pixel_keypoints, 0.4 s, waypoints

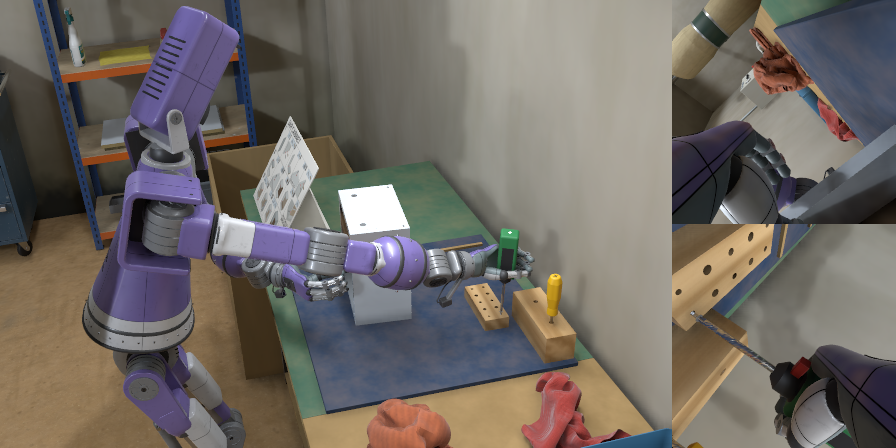R 438 113 1759, 93 22 -28, 35 -41 84, 0, tips 15 46 120, 21 58 120, 4 47 123, -13 61 122. L 11 135 1826, 97 -23 0, -12 -48 87, 46, tips 15 -16 124, 21 -77 125, 4 -78 125, -12 -77 122. Base. Camera 1999, -6 -87 -49

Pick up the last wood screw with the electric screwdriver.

R633545495684561493686556493t503536476i499495499m501488494r500500500 L455600500502571502505595498t500500500i500500500m500500500r500500500 B500500500
